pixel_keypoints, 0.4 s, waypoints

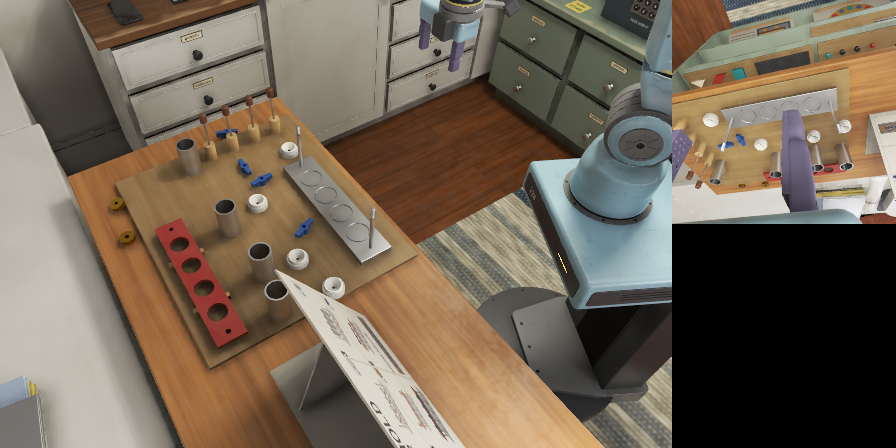R 199 -278 919, 2 65 76, 53 64 -56, 72. Camera 1703, -2 -65 -76

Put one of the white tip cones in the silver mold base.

R546214617526291591559309621
